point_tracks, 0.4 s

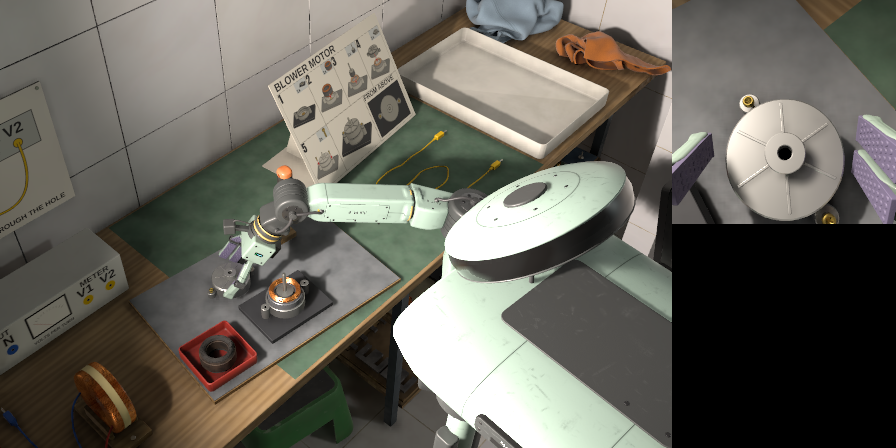R -229 109 1685, -57 63 53, -9 -69 71, 99. Base. Camera 2148, 0 -72 -70
0: (257.3, 239.3, 1.621)
1: (228.2, 294.7, 1.642)
2: (228.5, 253.7, 1.727)
base: (0.000, 0.000, 0.000)

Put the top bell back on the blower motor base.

0: (257.6, 242.1, 1.627)
1: (228.6, 297.2, 1.649)
2: (228.9, 256.2, 1.733)
